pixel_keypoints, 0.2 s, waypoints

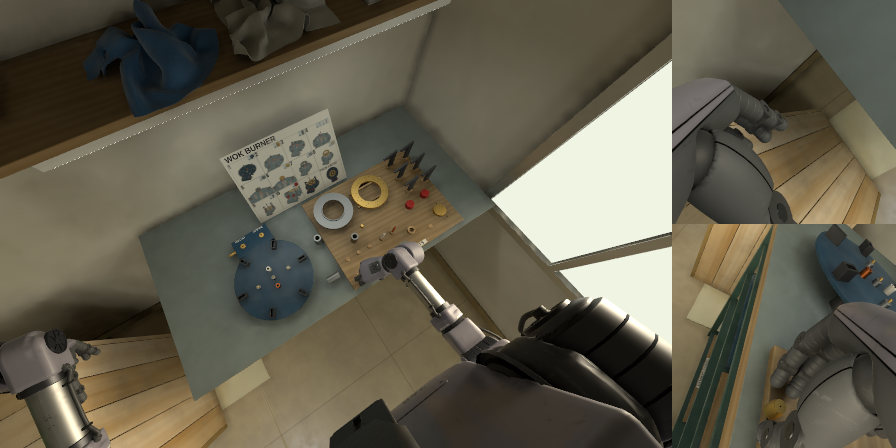R 123 204 904, 0 36 93, -96 26 -10, 28, tips 15 26 125, 22 69 125, 5 68 125, -11 40 66, -27 37 60. L -577 346 564, 10 83 55, 56 41 -72, 96, tips 15 12 123, 26 -105 124, 5 -106 125, -16 -106 122, -40 -102 103. Base. Camera 943, 0 -36 -93

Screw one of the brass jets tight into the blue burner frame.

R537572500537579500527582501t499503500i500498500m500498500r500500500l500500500 L212679500 B500500500
